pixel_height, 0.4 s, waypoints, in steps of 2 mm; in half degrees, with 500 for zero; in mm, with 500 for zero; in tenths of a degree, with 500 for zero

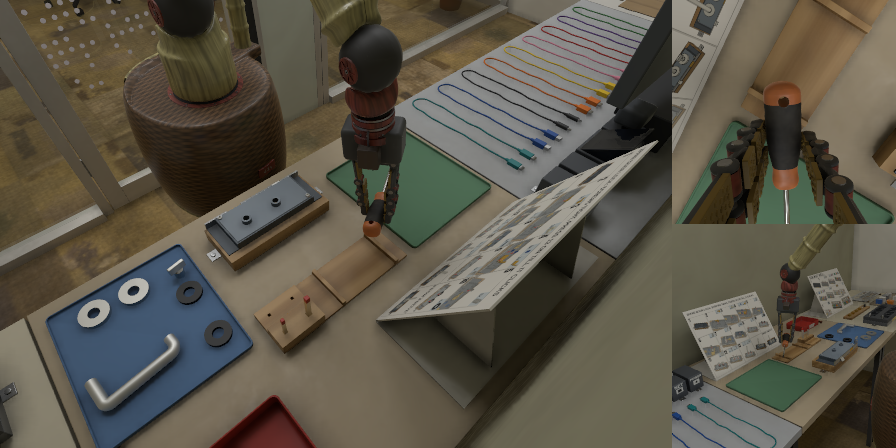R 68 547 488, 9 100 -3, -96 10 27, 31. Base. Camera 1479, -1 77 63, 100 1 0

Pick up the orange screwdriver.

R394174456500551499491 B500500500
